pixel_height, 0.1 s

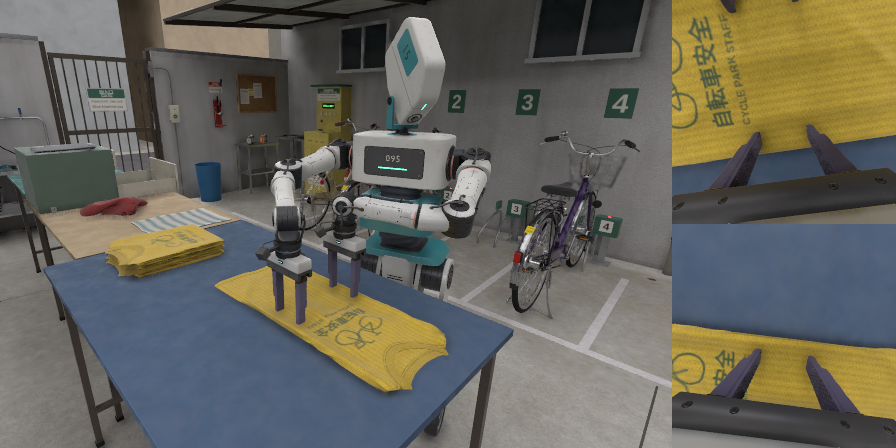R -117 535 881, 0 100 0, -71 0 71, 77. L 27 536 1022, 0 100 0, -70 0 71, 76. Base. Camera 567, 0 31 95, 100 -1 0

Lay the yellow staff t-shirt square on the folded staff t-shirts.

R289312028 L342287028 B500500500
